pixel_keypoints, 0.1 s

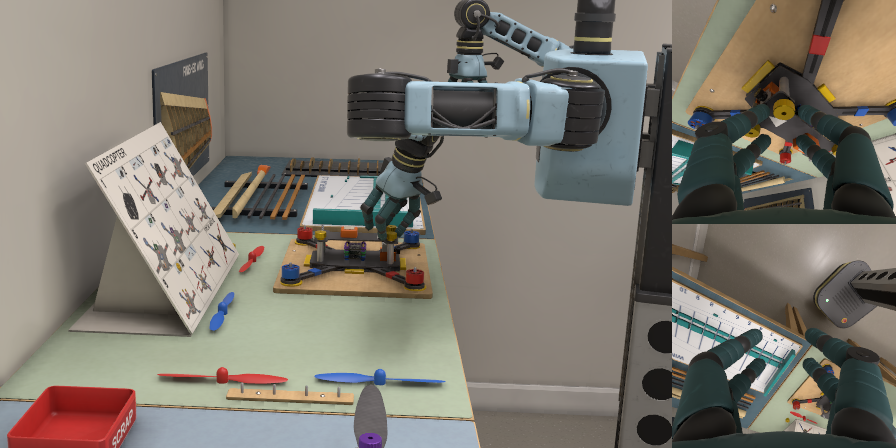R 294 -249 1961, -2 97 26, 45 24 -86, 42, tips 19 -29 131, 19 29 131, -19 29 131, -19 -29 131. L 92 5 1626, -27 83 49, -73 16 -67, 28, tips 18 22 131, 19 -22 131, -19 -22 131, -19 22 131. Base. Camera 509, 2 -97 -26

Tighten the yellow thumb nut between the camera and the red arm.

R631254500620332500636337500t500499501i500500500m500500500r500500500 L567421500540506502555501499t500496500i500505500m500504500r500496500 B500500500
